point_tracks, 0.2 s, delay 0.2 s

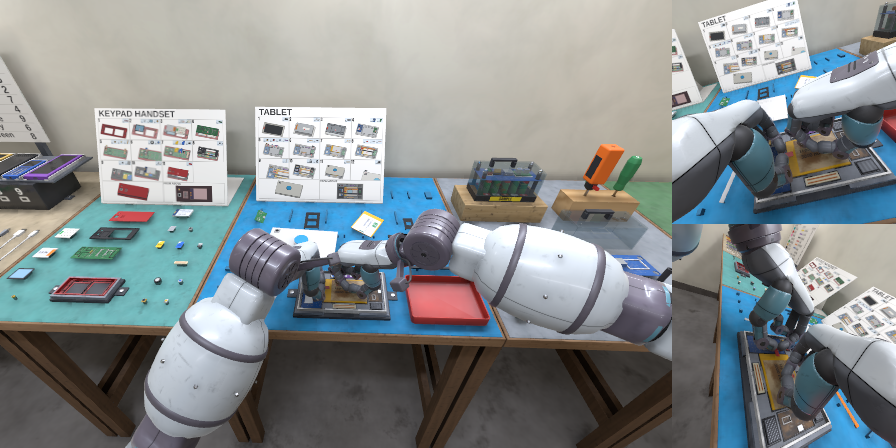R 31 150 702, -15 76 63, -79 -47 40, 0, tips 24 50 131, 28 65 134, 9 56 79. L -34 145 694, 29 74 61, 11 61 -79, 0, tips 24 -46 133, 27 -70 136, 8 -55 84. Base. Camera 556, 0 -80 -60
0: (358.6, 251.5, 0.627)
1: (351.9, 290.9, 0.698)
2: (344.9, 286.1, 0.706)
3: (0.024, 0.050, 0.131)
4: (0.028, 0.065, 0.134)
5: (0.009, 0.056, 0.079)
10: (300.7, 250.7, 0.621)
11: (320.2, 290.2, 0.686)
12: (319.6, 283.4, 0.702)
13: (0.024, -0.046, 0.133)
14: (0.027, -0.070, 0.136)
15: (0.008, -0.055, 0.084)
base: (0.000, 0.000, 0.000)

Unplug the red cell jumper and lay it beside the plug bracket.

0: (359.1, 256.1, 0.636)
1: (352.1, 294.7, 0.707)
2: (345.1, 289.8, 0.715)
3: (0.025, 0.053, 0.130)
4: (0.029, 0.060, 0.133)
10: (300.3, 246.4, 0.616)
11: (320.1, 286.8, 0.681)
12: (319.4, 279.8, 0.697)
13: (0.024, -0.048, 0.132)
14: (0.027, -0.067, 0.135)
